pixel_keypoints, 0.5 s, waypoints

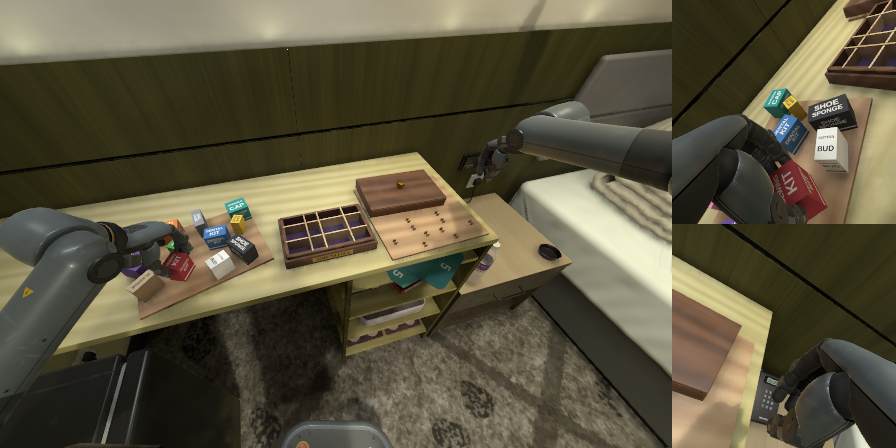R 431 -143 711, -1 69 72, 2 -72 69, 13, tips 17 32 124, 25 62 125, 6 62 124, -13 40 66. L -357 80 546, 0 69 72, -13 72 -68, 40, tips 17 -18 123, 26 -75 125, 6 -74 124, -13 -40 62. Base. Camera 560, 0 -69 -73

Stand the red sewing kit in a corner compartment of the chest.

R669365500649429504646421496t500500500i500500500m500500500r500500500 L354453480369528494384506473t500493499i500504500m500504499r500499496
